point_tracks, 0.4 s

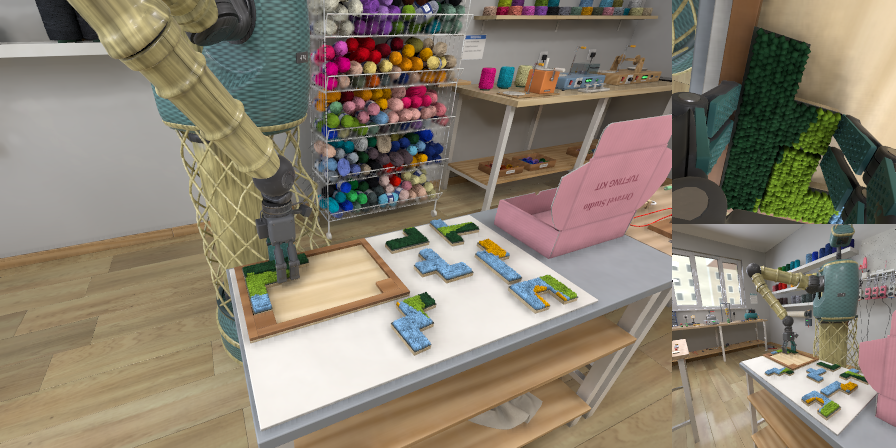R -127 98 811, 1 86 51, 37 47 -80, 78. Camera 537, -1 -86 -51
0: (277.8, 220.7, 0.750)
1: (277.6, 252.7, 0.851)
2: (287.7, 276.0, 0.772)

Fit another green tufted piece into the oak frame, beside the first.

0: (277.3, 221.8, 0.752)
1: (277.8, 254.9, 0.848)
2: (286.7, 275.4, 0.779)
